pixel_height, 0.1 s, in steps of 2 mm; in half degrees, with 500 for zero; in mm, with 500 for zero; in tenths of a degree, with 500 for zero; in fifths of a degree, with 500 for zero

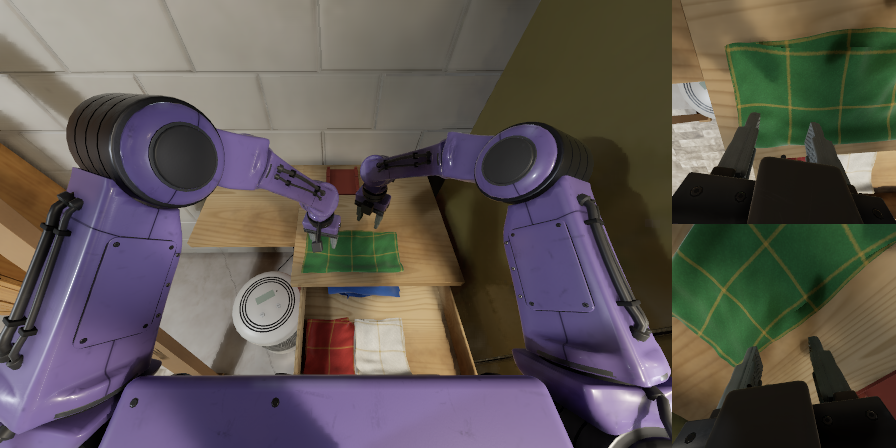R 109 600 447, 0 100 -2, -86 1 52, 52. L -35 595 362, 3 100 5, 97 -1 -25, 51. Base. Head 0 54. Camera 1530, 0 81 58, 100 0 0

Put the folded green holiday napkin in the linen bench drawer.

R362220463502482500500 L330244467502493501500 E500499
